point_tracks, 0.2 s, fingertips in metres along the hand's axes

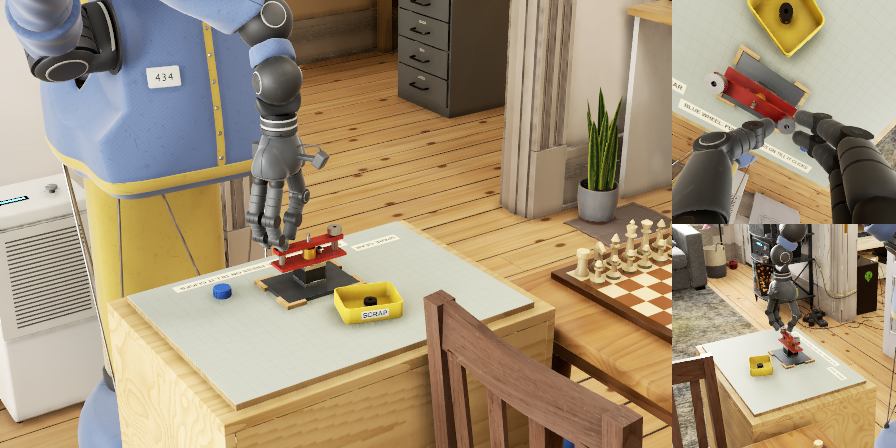R -89 16 1863, 1 92 40, -48 35 -80, 24, tips 0 -24 177, 15 23 178, -15 23 178. Camera 894, -1 -91 -41
0: (279.2, 164.6, 1.816)
1: (288.1, 227.6, 1.881)
2: (274.2, 237.1, 1.845)
3 thumb: (0.000, -0.024, 0.177)
4 index: (0.015, 0.023, 0.178)
5 middle: (-0.015, 0.023, 0.178)

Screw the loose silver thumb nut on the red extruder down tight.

0: (278.7, 164.8, 1.816)
1: (281.7, 228.5, 1.878)
2: (279.4, 236.6, 1.848)
3 thumb: (0.000, -0.018, 0.177)
4 index: (0.015, 0.018, 0.178)
5 middle: (-0.015, 0.017, 0.178)
